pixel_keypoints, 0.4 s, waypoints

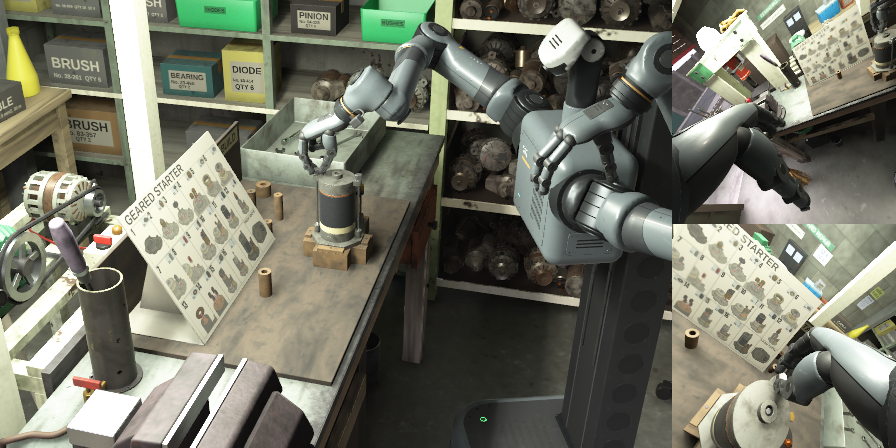R -42 -124 1881, -3 87 50, -97 -15 20, 5, tips 16 35 122, 24 57 124, 6 57 124, -13 41 58. L 373 -74 1336, 1 87 49, 100 -5 7, 96, tips 17 13 122, 29 -106 123, 6 -107 125, -18 -107 121. Base. Camera 1848, -1 -87 -49

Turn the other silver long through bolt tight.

R480341497483418497477413501t502510497i499494498m500494497r500501499 L746320499772426500700431500 B500500500
